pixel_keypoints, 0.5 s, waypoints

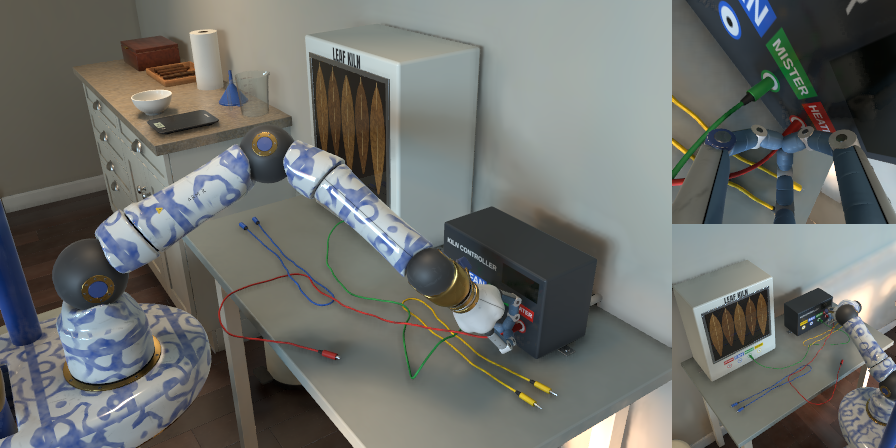R 310 192 1146, 65 47 60, 70 -6 -71, 1, tips 0 -9 133, 5 3 130, -8 6 133. Base. Camera 758, -5 -89 -46

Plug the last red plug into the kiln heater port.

R622607481647648489668650475t500490500i512506503m491503499 B500500500
